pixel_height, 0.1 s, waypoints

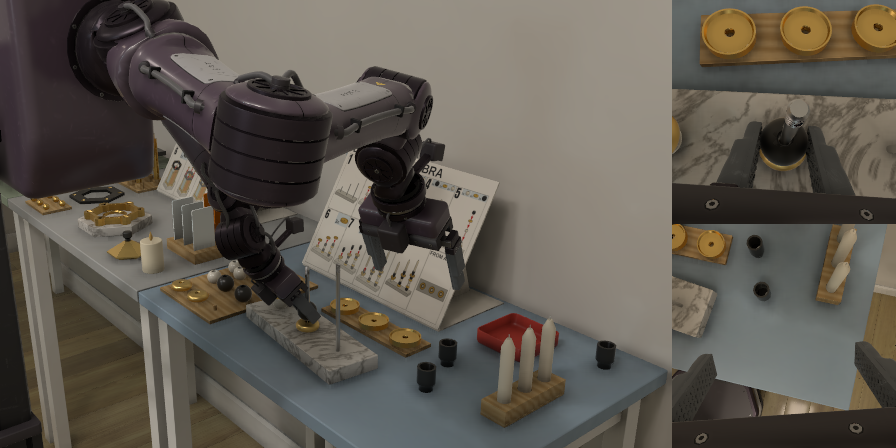R 113 439 1028, 23 90 36, 84 0 -55, 110. L -52 646 1321, 51 80 31, 51 0 -86, 34. Base. Camera 709, 0 34 94, 100 0 0

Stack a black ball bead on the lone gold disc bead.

R416268270500501500500 L306312060501499499514 B500500500
